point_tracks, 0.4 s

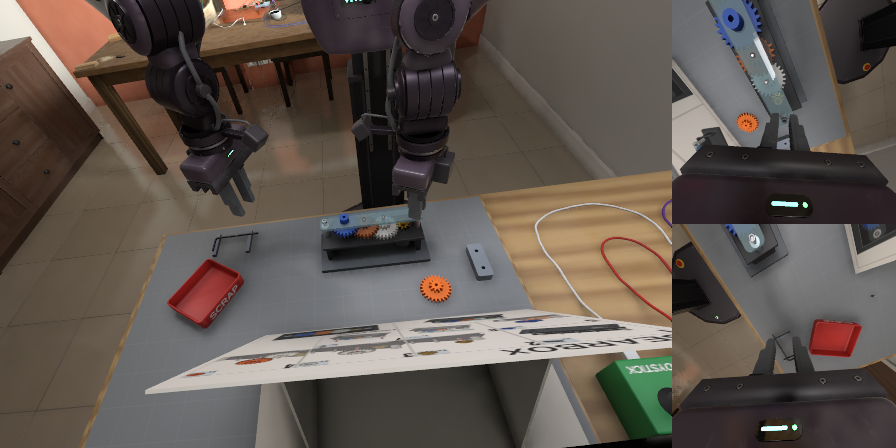R -161 -37 562, 14 66 74, -34 74 -59, 24. L 138 -28 551, 14 65 74, 45 -71 54, 14. Base. Camera 523, -14 -65 -74
0: (212.0, 143.0, 0.473)
1: (247.7, 192.6, 0.575)
2: (234.7, 210.5, 0.549)
10: (420.3, 147.8, 0.462)
11: (419.5, 199.6, 0.560)
12: (413.2, 213.4, 0.542)
base: (0.000, 0.000, 0.000)

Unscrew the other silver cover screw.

0: (212.0, 143.1, 0.473)
1: (247.6, 192.7, 0.575)
2: (234.6, 210.5, 0.549)
10: (420.6, 146.8, 0.462)
11: (426.1, 203.3, 0.551)
12: (406.7, 208.0, 0.550)
